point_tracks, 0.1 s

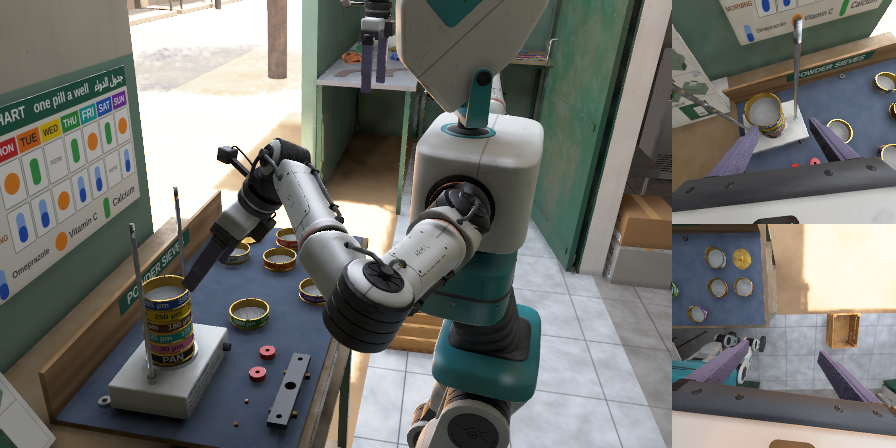R 99 -374 1532, -3 90 43, 33 -40 86, 128. L -221 75 993, -57 64 51, 33 -40 86, 92. Base. Camera 1596, 3 -90 -43
0: (375.3, 34.7, 1.481)
1: (364.4, 87.3, 1.469)
2: (380.0, 76.9, 1.596)
10: (239.8, 221.8, 0.931)
11: (222.1, 252.6, 1.041)
12: (188.3, 282.8, 0.945)
base: (0.000, 0.000, 0.000)

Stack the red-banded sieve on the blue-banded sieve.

0: (375.2, 34.7, 1.481)
1: (364.3, 87.4, 1.469)
2: (380.0, 76.9, 1.596)
10: (245.6, 215.9, 0.959)
11: (233.0, 245.4, 1.074)
12: (195.0, 272.2, 0.981)
